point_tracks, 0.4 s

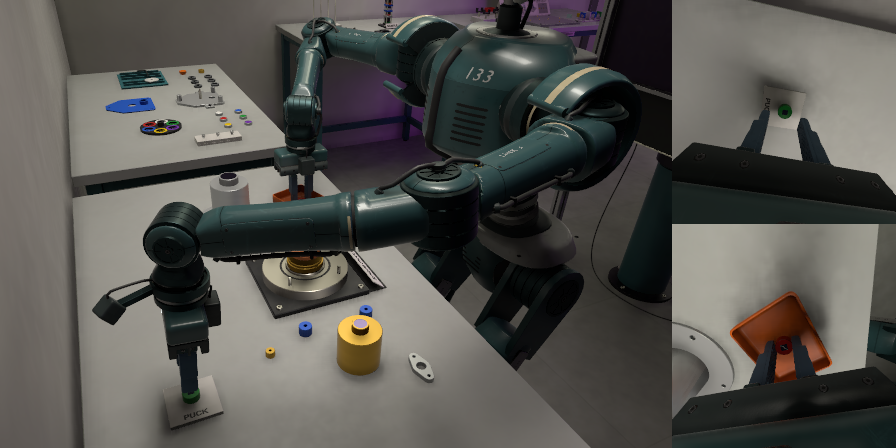R -81 -60 1220, -3 86 50, 91 -18 37, 23. L -199 194 704, -8 87 49, -36 -48 80, 40. Base. Camera 593, 2 -86 -51
0: (299.8, 148.4, 1.159)
1: (291.4, 198.5, 1.212)
2: (308.6, 195.5, 1.227)
10: (180.5, 296.1, 0.646)
11: (182.9, 353.1, 0.728)
12: (188.9, 384.7, 0.680)
base: (0.000, 0.000, 0.000)

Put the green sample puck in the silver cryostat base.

0: (299.8, 149.2, 1.160)
1: (296.0, 198.5, 1.217)
2: (304.1, 197.0, 1.224)
10: (182.4, 318.5, 0.666)
11: (184.6, 371.4, 0.749)
12: (190.6, 403.4, 0.701)
